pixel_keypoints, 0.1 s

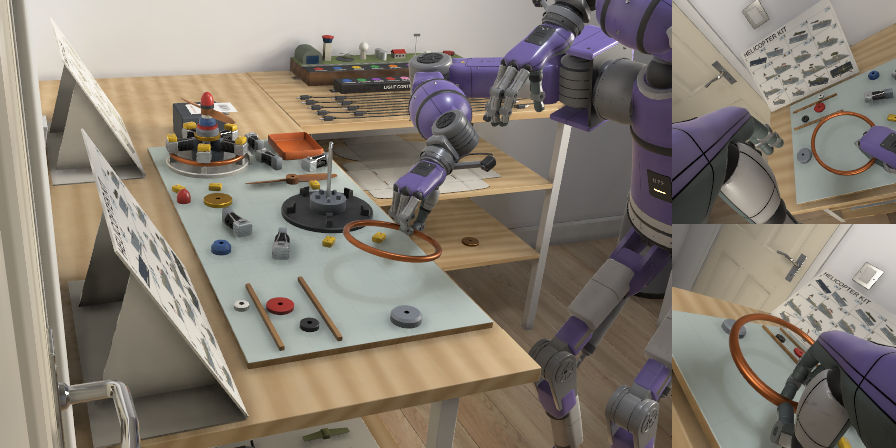R 128 21 1421, -25 96 15, -54 -1 -84, 0, tips 17 37 105, 19 55 108, 7 44 66, -10 42 58. L 288 -182 1280, -6 90 43, 78 -22 58, 96, tips 15 12 123, 21 -106 124, 4 -106 125, -13 -107 122. Base. Camera 675, 6 -90 -43

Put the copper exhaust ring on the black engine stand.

R590415501574513500567512496t503515490i504483487m500500498r500500498 L689217500
